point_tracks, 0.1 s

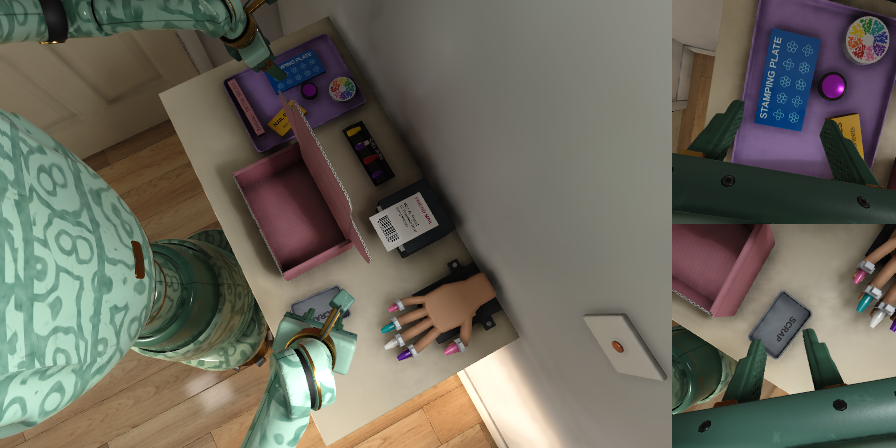R -21 161 714, 10 -11 99, 95 30 -6, 37. L -136 -348 906, 32 4 95, 45 87 -19, 75. Base. Camera 897, 0 -21 -98
0: (311.5, 348.7, 0.595)
1: (306.4, 314.6, 0.716)
2: (339.0, 325.3, 0.712)
10: (240.5, 31.7, 0.792)
11: (280.0, 76.4, 0.897)
12: (261.0, 40.2, 0.915)
base: (0.000, 0.000, 0.000)

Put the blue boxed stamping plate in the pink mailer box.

0: (312.0, 348.8, 0.596)
1: (306.7, 314.7, 0.716)
2: (339.3, 325.4, 0.713)
10: (242.0, 32.9, 0.797)
11: (281.1, 77.3, 0.901)
12: (262.1, 41.3, 0.919)
